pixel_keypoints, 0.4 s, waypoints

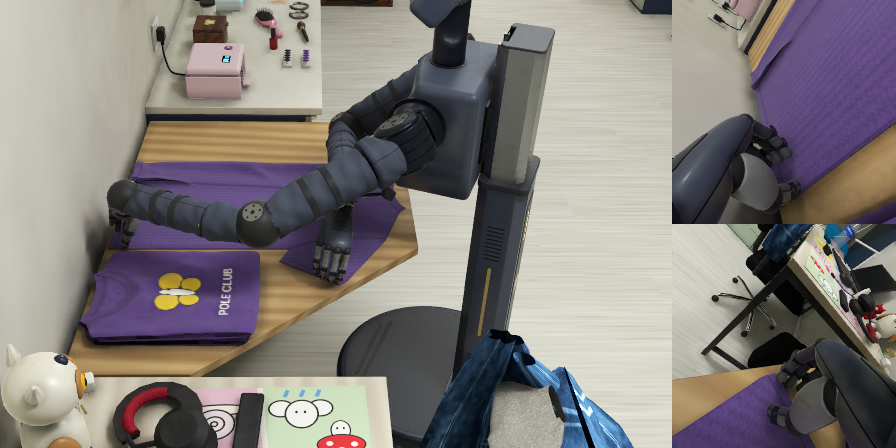R 0 106 1810, -17 84 52, -2 52 -85, 27, tips 15 26 124, 21 68 125, 4 68 126, -13 68 121, -28 71 109. L -482 30 1902, -29 75 59, 2 62 -78, 27, tips 15 -26 124, 21 -68 125, 4 -68 125, -12 -69 122, -27 -70 109. Base. Camera 1859, 2 -82 -57

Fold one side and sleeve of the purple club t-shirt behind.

R509505501499565500499580503t500500501i500500500m500500500r500500500l500500500 L300460501t500500500i500500500m500500500r500500500l500500500 B500500500
